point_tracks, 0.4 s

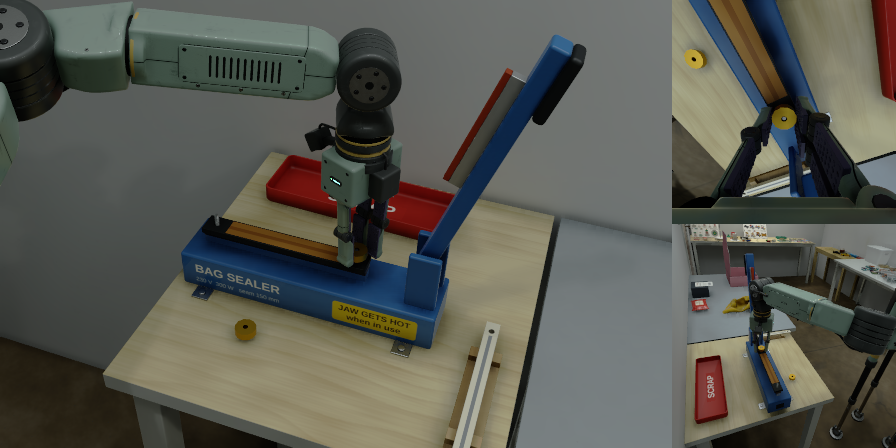R 26 27 964, -3 77 63, 71 -43 56, 26. Base. Camera 736, 3 -77 -63
0: (360.5, 166.1, 0.888)
1: (342.8, 252.6, 0.951)
2: (368.1, 236.5, 0.977)
base: (0.000, 0.000, 0.000)

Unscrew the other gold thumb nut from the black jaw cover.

0: (360.5, 165.4, 0.888)
1: (349.9, 258.0, 0.942)
2: (361.0, 230.3, 0.984)
